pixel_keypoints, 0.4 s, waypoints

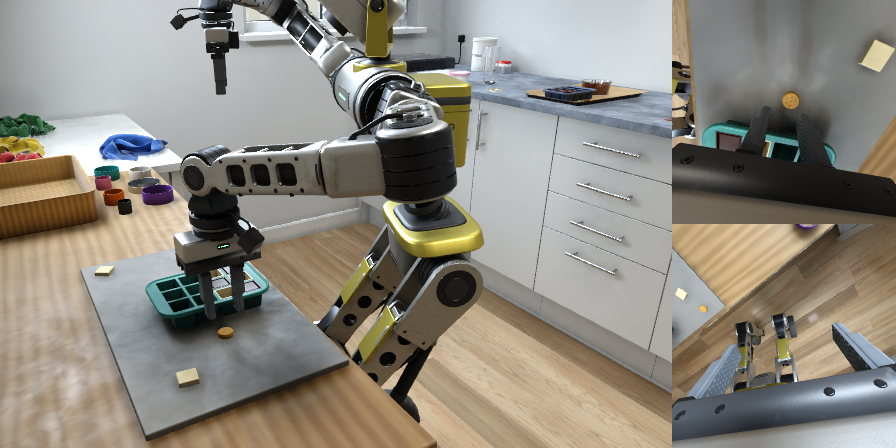R -254 -309 1239, 1 93 38, -16 -37 91, 110. L -167 121 831, 1 92 38, -86 21 -47, 33. Base. Camera 480, -1 -93 -38

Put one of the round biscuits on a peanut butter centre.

L380529489371647489404631489
